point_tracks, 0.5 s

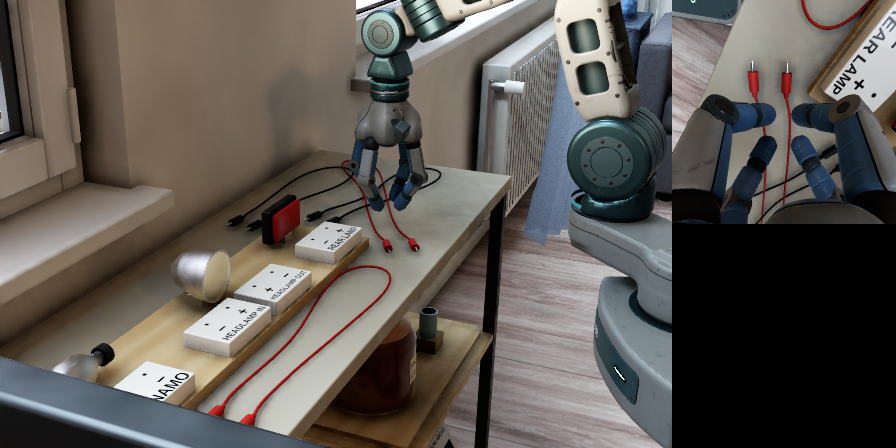R 81 -44 1449, 0 93 37, -80 -22 56, 29, tips 0 -24 158, 24 0 157, 0 24 158, -24 0 157. Base. Camera 576, 0 -93 -37
0: (387.7, 122.0, 1.404)
1: (398.9, 198.6, 1.435)
2: (373.0, 192.1, 1.463)
3: (0.000, -0.024, 0.158)
4: (0.024, 0.000, 0.157)
5: (0.000, 0.024, 0.158)
6: (-0.024, 0.000, 0.157)
base: (0.000, 0.000, 0.000)

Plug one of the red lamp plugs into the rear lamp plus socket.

0: (386.6, 151.4, 1.412)
1: (397.6, 227.1, 1.442)
2: (372.2, 219.9, 1.471)
5: (0.000, 0.024, 0.157)
